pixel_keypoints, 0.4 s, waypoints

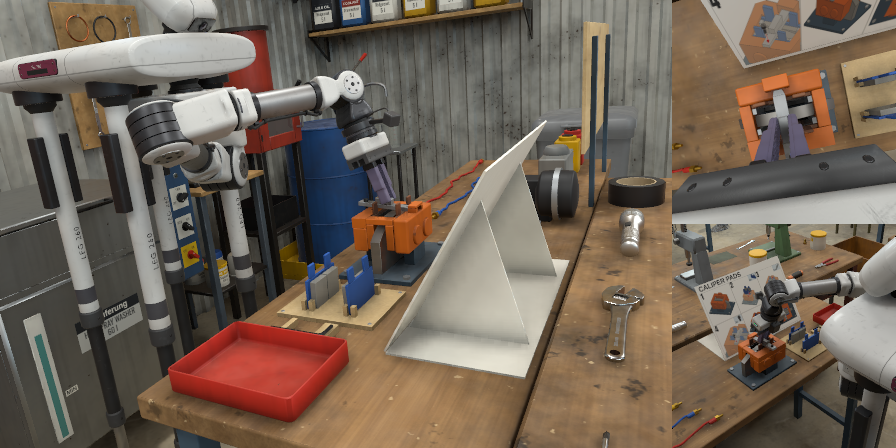R 101 -56 1091, 39 92 8, -49 28 -82, 13. Base. Camera 400, -11 -96 -28

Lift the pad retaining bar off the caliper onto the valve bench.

R524366499549448495545452505 B500500500
